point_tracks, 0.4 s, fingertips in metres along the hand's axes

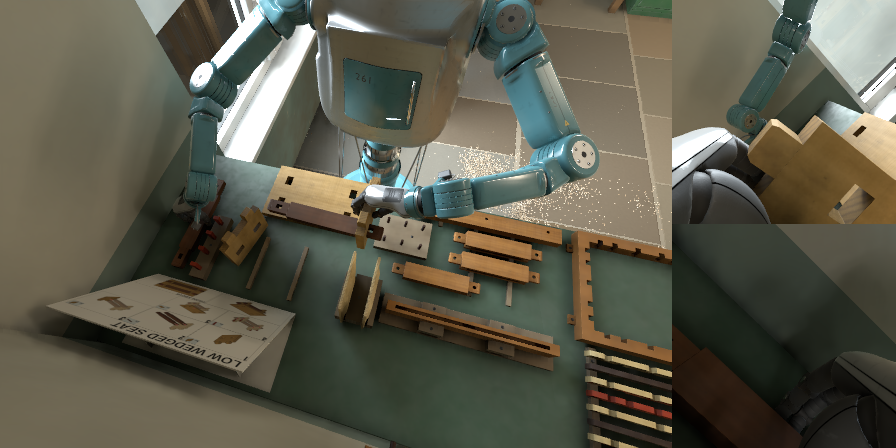R -418 -10 969, 10 45 89, -96 -20 20, 43, tips 15 18 124, 21 77 126, 5 75 125. L 79 -30 761, -23 36 90, 93 37 10, 16, tips 15 -32 125, 21 -62 126, 4 -63 126. Base. Camera 860, -5 -44 -90
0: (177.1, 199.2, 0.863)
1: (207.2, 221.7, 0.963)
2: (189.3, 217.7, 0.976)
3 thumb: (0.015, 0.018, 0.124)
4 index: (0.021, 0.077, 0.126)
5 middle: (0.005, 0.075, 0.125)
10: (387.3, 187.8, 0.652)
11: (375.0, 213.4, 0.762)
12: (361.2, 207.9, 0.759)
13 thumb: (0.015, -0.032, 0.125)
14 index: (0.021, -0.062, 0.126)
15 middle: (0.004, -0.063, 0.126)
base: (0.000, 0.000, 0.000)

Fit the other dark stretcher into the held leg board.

0: (177.6, 199.5, 0.864)
1: (205.1, 221.2, 0.966)
2: (192.7, 218.5, 0.975)
3 thumb: (0.016, 0.028, 0.123)
4 index: (0.021, 0.067, 0.125)
5 middle: (0.004, 0.069, 0.125)
10: (387.6, 187.6, 0.651)
11: (372.1, 212.1, 0.761)
12: (364.1, 208.8, 0.759)
13 thumb: (0.016, -0.047, 0.120)
14 index: (0.021, -0.052, 0.122)
15 middle: (0.004, -0.056, 0.123)
